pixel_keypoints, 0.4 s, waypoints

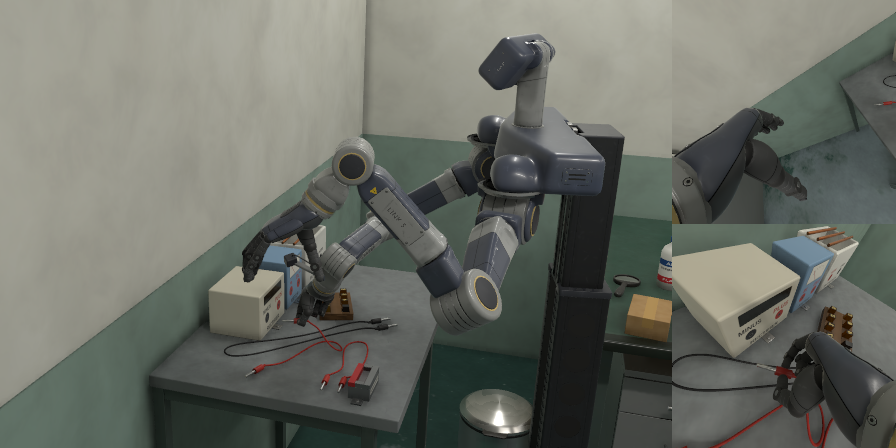R -91 250 1820, -35 92 16, -7 -20 98, 2, tips 18 34 106, 20 57 108, 6 45 63, -10 43 56, -22 41 51. L -86 84 1264, -2 95 33, 99 5 -10, 96, tips 15 12 123, 21 -106 124, 4 -106 125, -13 -107 122, -28 -104 102. Base. Camera 874, 2 -95 -32

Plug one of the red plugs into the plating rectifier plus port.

R488569531470632536471630532t500505498i499496498m500500500r499501499l501499501 L449472500482574500416568500 B500500500
